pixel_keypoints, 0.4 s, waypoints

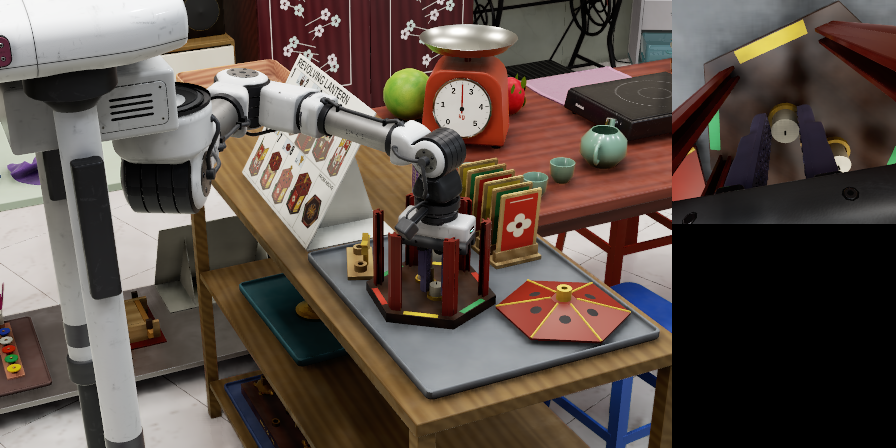R 157 96 1732, 2 90 43, -91 -16 38, 23. Base. Camera 894, -2 -90 -44

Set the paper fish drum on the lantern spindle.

R599482498615589497581579500 B500500500
